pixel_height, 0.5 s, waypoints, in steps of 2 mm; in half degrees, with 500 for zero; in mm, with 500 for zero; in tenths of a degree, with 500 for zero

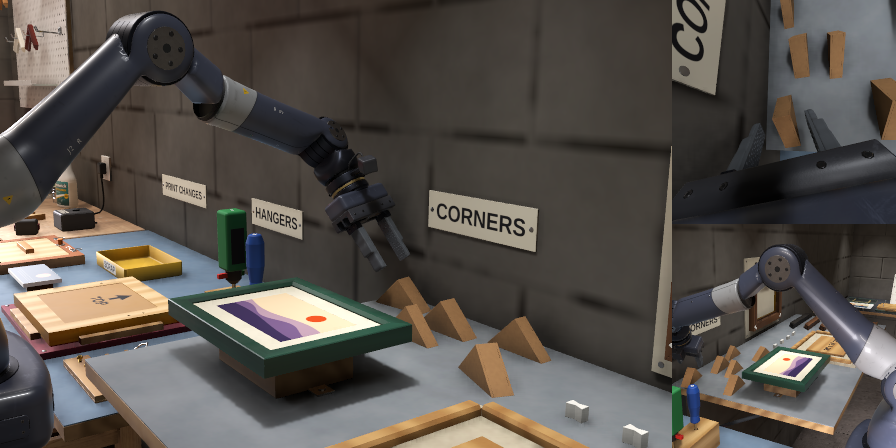R 89 273 1149, 50 80 -32, -65 10 -75, 55. Base. Camera 1323, 0 19 98, 100 0 0

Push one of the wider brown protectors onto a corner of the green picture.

R400287501500500500494 B500500500
